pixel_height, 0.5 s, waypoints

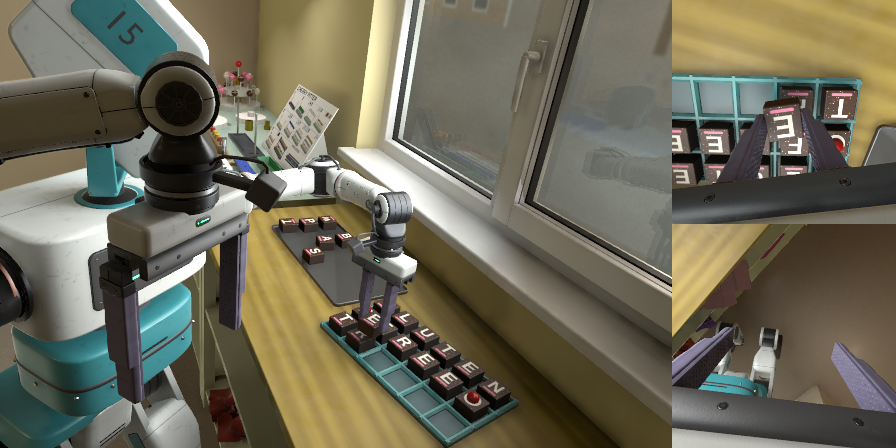R -118 356 435, 0 100 0, -49 0 -87, 128. L 147 641 924, -1 100 0, -71 0 70, 45. Base. Camera 726, 4 42 91, 99 -10 0

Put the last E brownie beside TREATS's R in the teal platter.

R184347369500500500500 L381338068500519499499 B500500500
